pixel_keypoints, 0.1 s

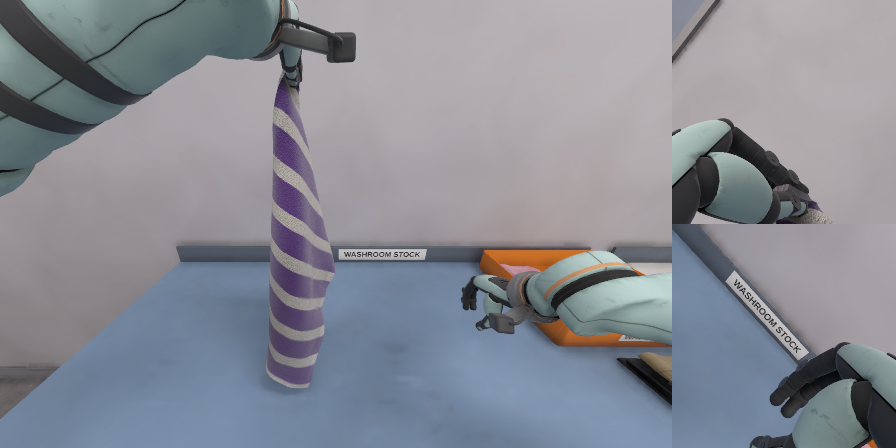R 255 166 411, -1 83 55, 0 -55 83, 26, tips 12 20 105, 18 59 105, 3 59 106. L -59 -209 316, 0 19 98, 0 98 -19, 0, tips 12 -34 105, 18 -40 105, 3 -41 106. Base. Head 0 12. Camera 1327, 0 -91 -40

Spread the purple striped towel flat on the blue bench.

R664562500644653494629615505t500500500 L428123499457287499457269499t507461475i496526484m501515491
